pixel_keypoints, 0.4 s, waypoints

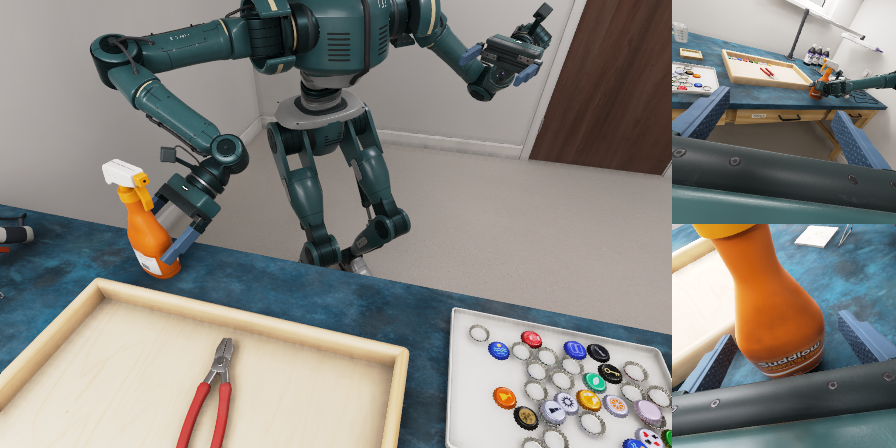R -325 29 677, -61 77 -19, -72 -44 53, 110. L 314 -314 771, -67 53 -52, -74 -51 44, 110. Camera 643, 0 -76 -64

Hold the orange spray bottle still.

R353457488324561486291509487 L678242500
